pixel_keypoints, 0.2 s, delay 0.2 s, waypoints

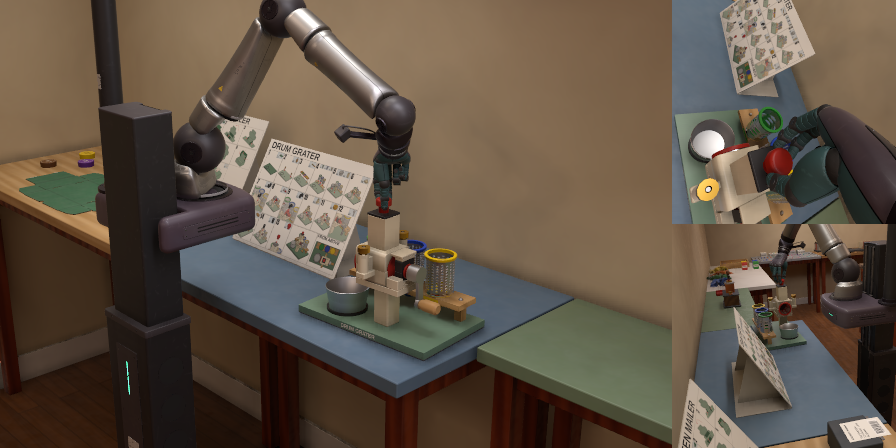R 101 -50 1932, 3 94 34, -3 -34 94, 25, tips 16 26 125, 24 67 126, 3 65 125, -10 43 56, -22 42 51. Base. Camera 1759, 0 -95 -32

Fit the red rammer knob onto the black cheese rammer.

R547381500547469498546458502t500495499i499506500m499506500r500500500l500499501 B500500500
